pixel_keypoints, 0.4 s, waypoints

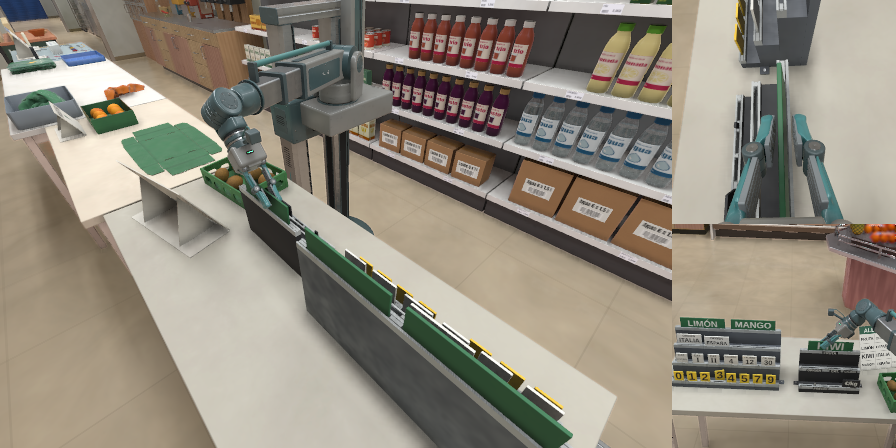R -150 -57 720, 47 88 7, -75 44 -49, 17. Camera 594, -3 -77 -64

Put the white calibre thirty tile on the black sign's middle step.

R411365438
